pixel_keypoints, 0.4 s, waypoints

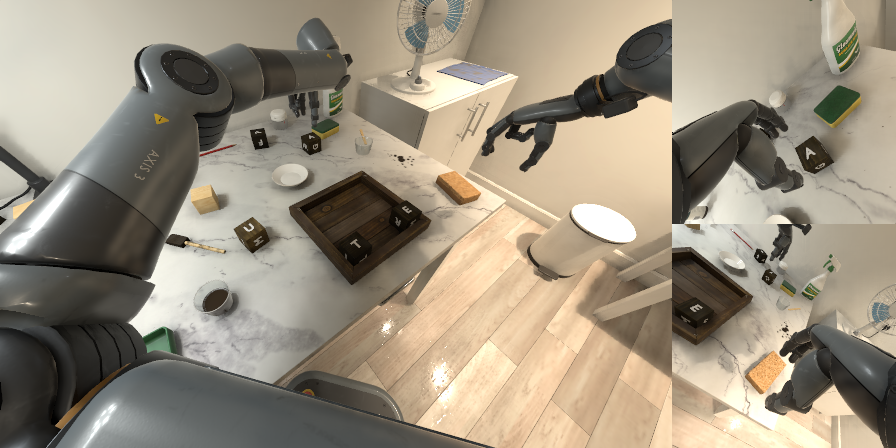R 380 -150 498, 0 66 75, -60 -60 53, 64, tips 17 7 124, 27 87 125, 6 87 125, -13 40 67. L -90 -335 697, -1 66 75, 58 62 -53, 68, tips 16 -5 123, 27 -89 125, 6 -89 124, -13 -40 67. Base. Head 13 50. Camera 441, 0 -65 -76

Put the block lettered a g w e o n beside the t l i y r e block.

R706311500686410503652387496t500500500i500500500m500500500r500500500 L467287557478356557465342546t500500500i500500500m500501500r500500499 B500500500
